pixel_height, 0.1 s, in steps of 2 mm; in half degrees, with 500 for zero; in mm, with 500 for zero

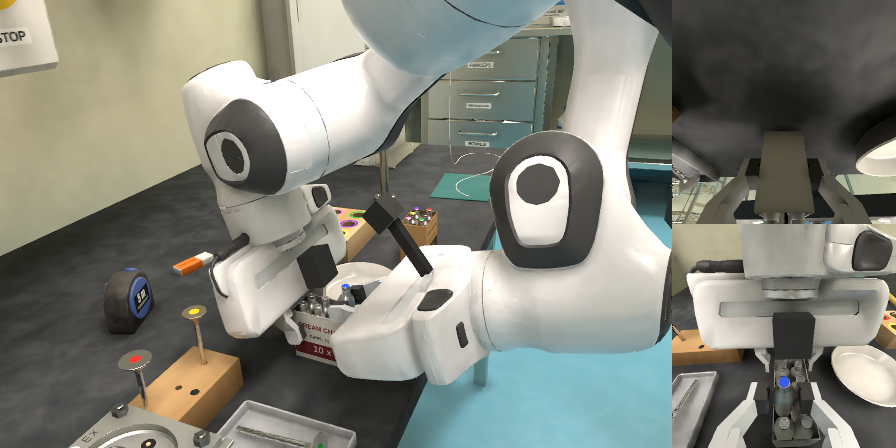R -2 295 480, -84 26 48, 50 0 87, 25. L -54 337 518, 26 96 -13, 47 0 88, 37. Camera 1075, -2 39 92, 100 6 0

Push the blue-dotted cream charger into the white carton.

R350296394500500500507 L306318369500500500494
